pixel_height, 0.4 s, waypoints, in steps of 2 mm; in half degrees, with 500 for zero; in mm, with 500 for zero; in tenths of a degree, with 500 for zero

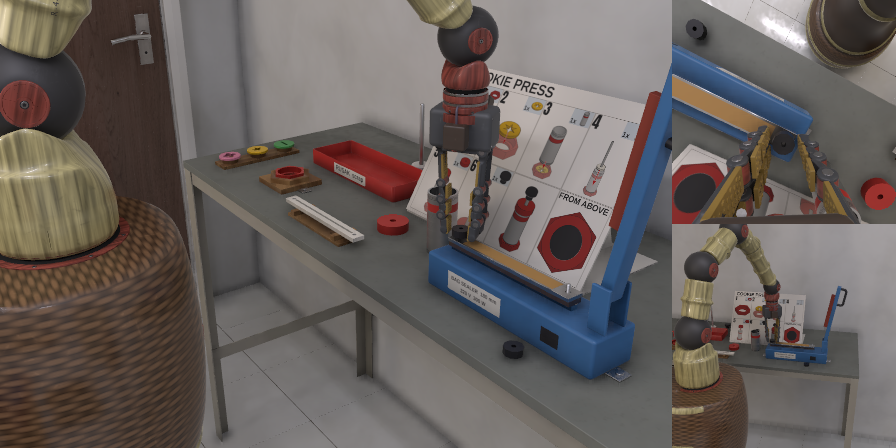R 176 459 1032, 0 100 0, -89 0 46, 34. Base. Camera 1385, -1 40 91, 100 3 0

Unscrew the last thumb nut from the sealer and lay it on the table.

R460221463500557500483 B500500500
